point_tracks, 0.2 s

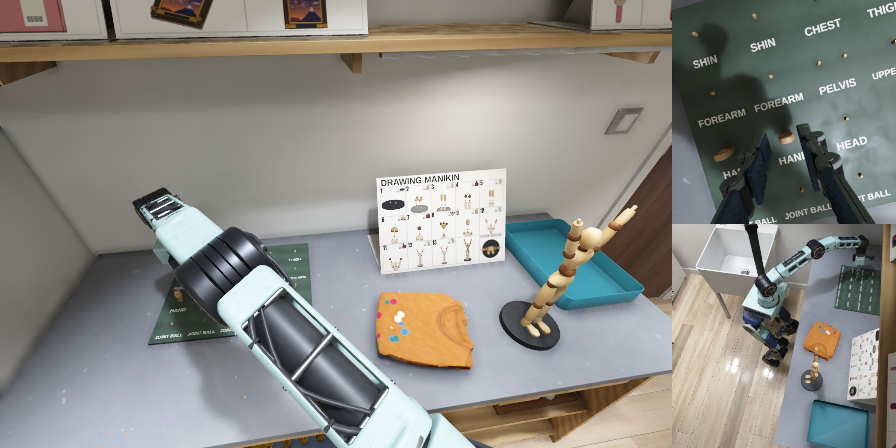R -365 153 811, -1 66 75, 99 -8 8, 32. Base. Head 3 39. Camera 1493, 0 -78 -63
0: (185.9, 253.1, 0.721)
1: (192.3, 279.4, 0.809)
2: (211.7, 277.7, 0.813)
base: (0.000, 0.000, 0.000)
head: (0.050, 0.680)

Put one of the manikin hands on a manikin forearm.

0: (186.1, 252.8, 0.721)
1: (192.3, 279.1, 0.809)
2: (211.7, 277.3, 0.813)
head: (0.052, 0.680)
